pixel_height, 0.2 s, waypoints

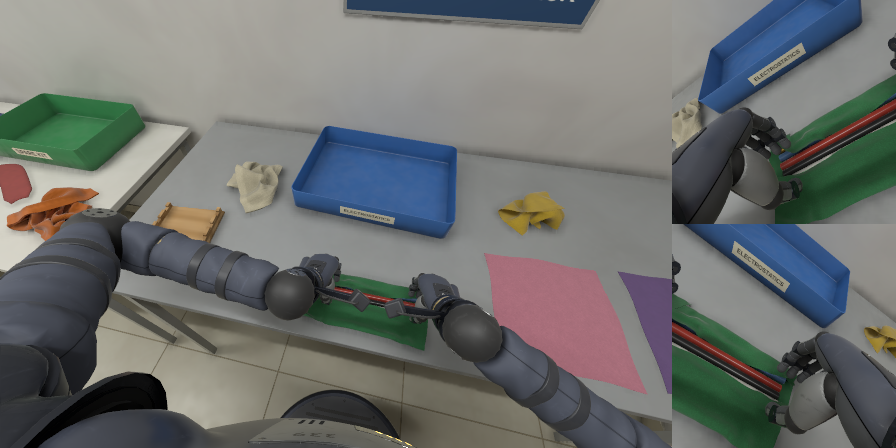R 171 574 224, -11 99 4, 20 -2 98, 40, tips 15 20 124, 21 74 126, 4 74 125, -12 75 122, -28 77 109. L -10 574 263, 11 99 -1, -22 1 -98, 39, tips 15 -20 124, 21 -74 125, 4 -74 125, -13 -74 121, -28 -76 109. Base. Head 10 52. Camera 640, 0 79 61, 100 0 0

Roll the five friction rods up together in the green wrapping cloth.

R413296064495502502501t500500500i500500500r500500500l500500500 L334280065494500500502t500500500i500500500r500500500l500500500 B500500500 E500500
